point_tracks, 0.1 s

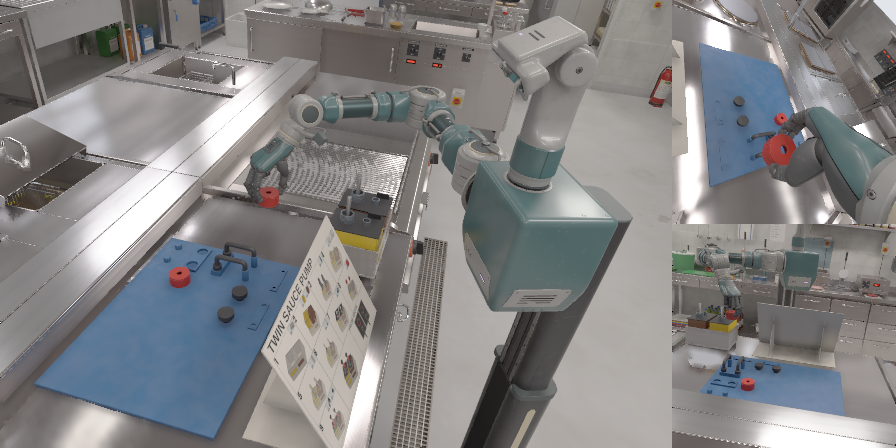R -167 -76 1227, -8 82 56, -83 26 -49, 44, tips 15 17 124, 24 75 125, 6 77 125, -10 43 56, -22 42 50. Base. Camera 892, 8 -82 -57
0: (268.3, 148.7, 1.159)
1: (279.5, 189.5, 1.242)
2: (256.6, 195.3, 1.211)
3: (0.015, 0.017, 0.124)
4: (0.024, 0.075, 0.125)
5: (0.006, 0.077, 0.125)
6: (-0.010, 0.043, 0.056)
7: (-0.022, 0.042, 0.050)
base: (0.000, 0.000, 0.000)

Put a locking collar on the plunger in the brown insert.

0: (288.1, 138.4, 1.181)
1: (295.5, 179.3, 1.262)
2: (279.5, 184.5, 1.235)
3: (0.017, 0.042, 0.118)
4: (0.023, 0.062, 0.123)
5: (0.006, 0.065, 0.121)
